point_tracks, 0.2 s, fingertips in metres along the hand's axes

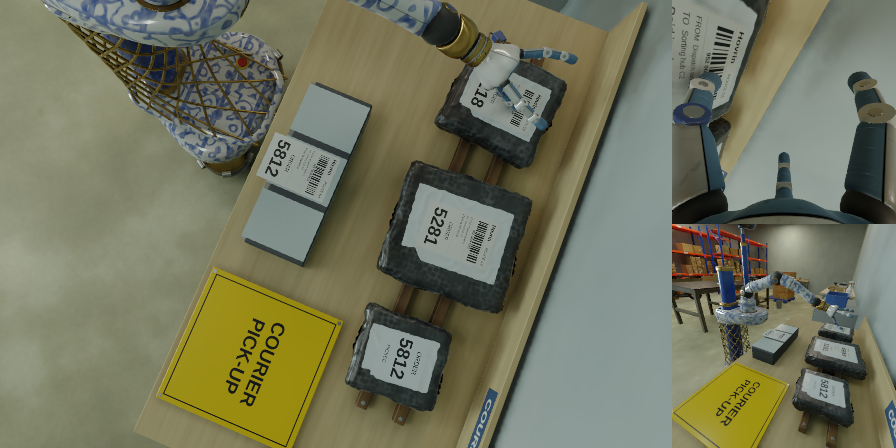R 403 -252 993, 85 46 25, 28 1 -96, 142, tips 0 -81 147, 71 41 146, -71 41 146. Base. Camera 1962, 1 -12 -99
0: (492.8, 61.8, 0.963)
1: (514.5, 103.9, 1.071)
2: (569.7, 84.5, 0.915)
3 thumb: (0.000, -0.081, 0.147)
4 index: (0.071, 0.041, 0.146)
5 middle: (-0.071, 0.041, 0.146)
base: (0.000, 0.000, 0.000)

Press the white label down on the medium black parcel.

0: (480.2, 55.8, 0.964)
1: (502.9, 98.4, 1.072)
2: (556.3, 78.2, 0.917)
3 thumb: (0.000, -0.082, 0.146)
